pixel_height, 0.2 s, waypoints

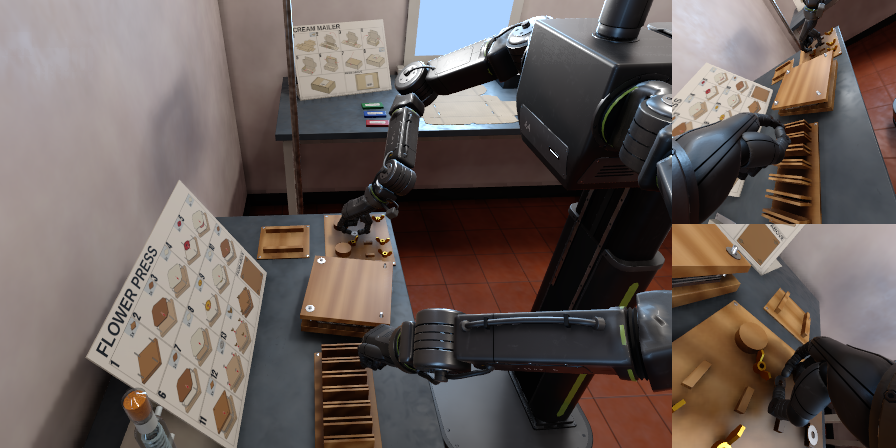R 44 722 894, 0 100 7, -100 0 10, 7, tips 15 24 91, 15 51 92, 6 37 54, -9 34 49, -18 34 45. L 78 613 417, 0 100 0, 60 0 -80, 0, tips 28 -66 79, 24 -93 101, 4 -33 54, -8 -32 50, -18 -31 46. Base. Camera 736, 0 61 79, 100 0 0

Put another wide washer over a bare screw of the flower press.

R353225054500500500493t500504498i501495498m500500501r500501499l501499500 L385367123t500499500i500500500m500500500r500500500l500500501 B500501500
